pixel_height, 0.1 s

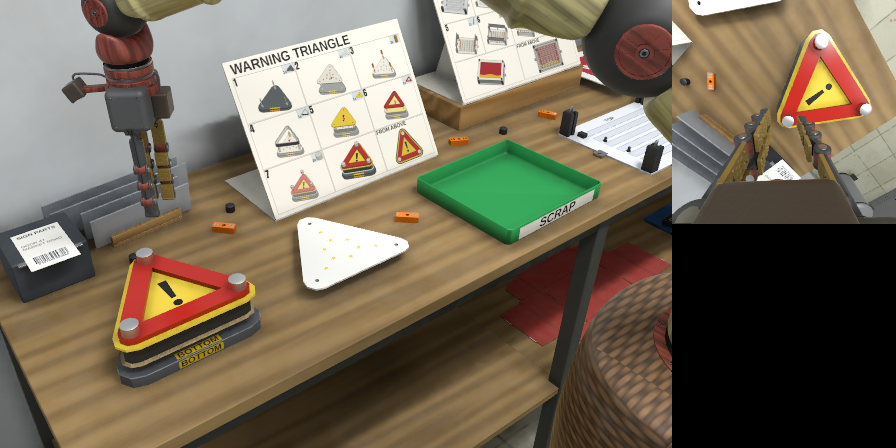R -271 521 867, 2 100 -1, -1 -1 -100, 38. Base. Camera 709, -1 55 83, 100 1 0

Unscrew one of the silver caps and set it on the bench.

R134207170501518501500 B500500500
